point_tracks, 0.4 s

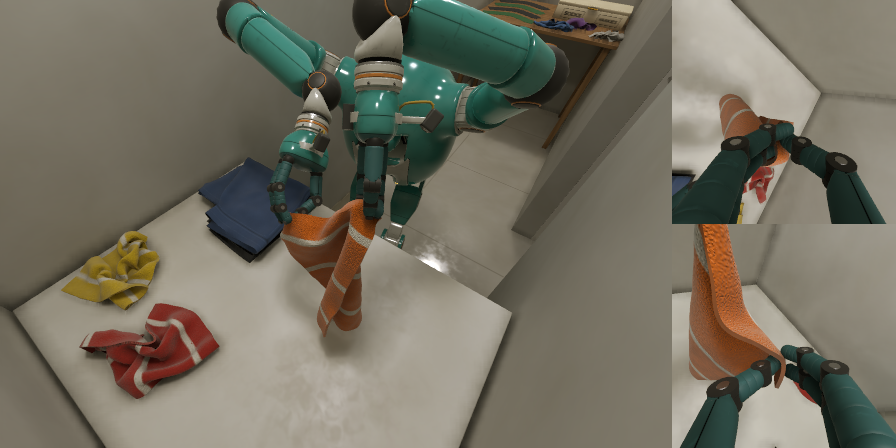R -81 -15 528, -24 96 -13, -84 -27 -47, 0, tips 0 -11 147, 12 5 148, -12 6 147. L 46 -22 420, -4 96 27, -9 27 -96, 0, tips 0 4 144, 12 2 144, -12 -8 147. Base. Camera 1490, 2 -65 -76
0: (305.3, 149.4, 0.544)
1: (293.3, 215.8, 0.533)
2: (282.7, 212.5, 0.523)
3: (0.000, -0.011, 0.147)
4: (0.012, 0.005, 0.148)
5: (-0.012, 0.006, 0.147)
10: (375.0, 114.4, 0.387)
11: (368.8, 208.6, 0.410)
12: (368.7, 205.4, 0.429)
13: (0.000, 0.004, 0.144)
14: (0.012, 0.002, 0.144)
15: (-0.012, -0.008, 0.147)
base: (0.000, 0.000, 0.000)

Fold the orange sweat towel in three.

0: (295.3, 133.9, 0.529)
1: (284.4, 202.8, 0.534)
2: (274.4, 200.1, 0.521)
3: (0.000, 0.020, 0.128)
4: (0.012, -0.020, 0.133)
5: (-0.012, -0.017, 0.134)
10: (373.5, 119.2, 0.400)
11: (363.4, 210.1, 0.422)
12: (364.9, 207.1, 0.441)
13: (0.000, -0.020, 0.128)
14: (0.012, 0.016, 0.135)
15: (-0.012, 0.015, 0.135)
